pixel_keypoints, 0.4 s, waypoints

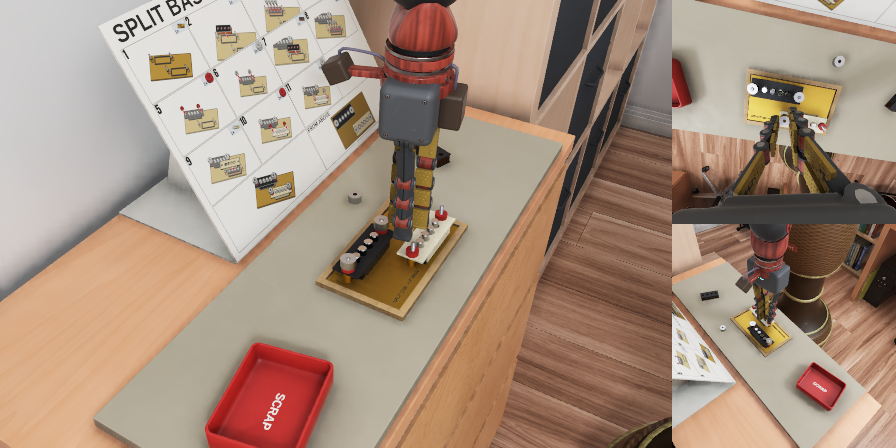R 77 -7 753, 0 77 63, 31 -60 73, 15. Camera 1335, 0 -77 -63

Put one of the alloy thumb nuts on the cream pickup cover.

R584355496574508498580484493
